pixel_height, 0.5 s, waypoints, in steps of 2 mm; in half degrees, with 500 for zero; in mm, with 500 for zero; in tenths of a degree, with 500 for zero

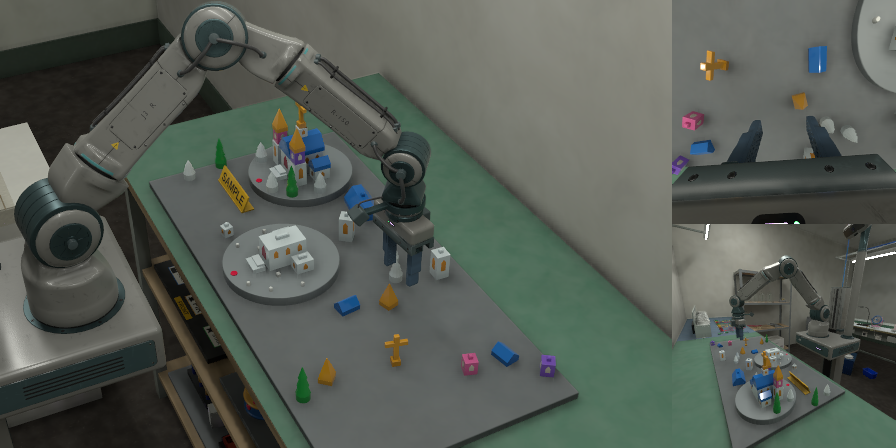R 110 1111 1328, 0 100 0, -54 0 84, 55. Base. Camera 2052, 0 61 79, 100 0 0

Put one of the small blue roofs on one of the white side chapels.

R498315460500492500500 B500500500
